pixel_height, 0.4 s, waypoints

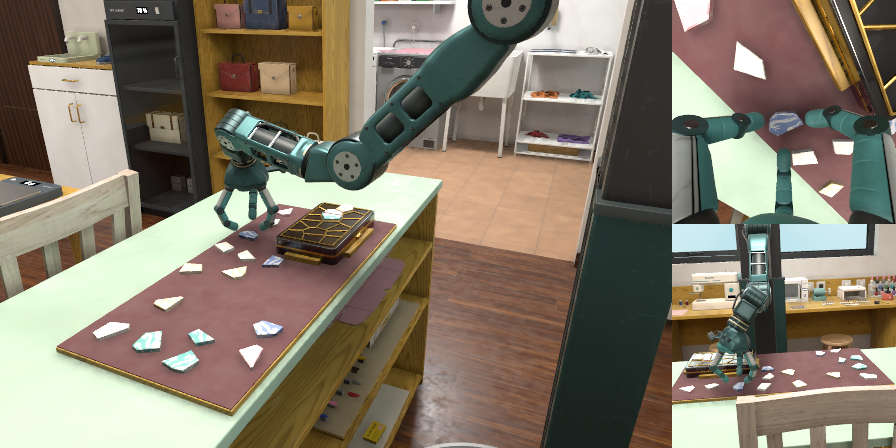R -193 462 1071, 0 100 1, -1 1 -100, 53, tips 0 -33 142, 31 18 144, -31 18 144. Base. Camera 506, 0 40 92, 100 0 0

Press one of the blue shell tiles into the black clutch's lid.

R249227034499499500497t500501498i498498495m502498495 B500500500
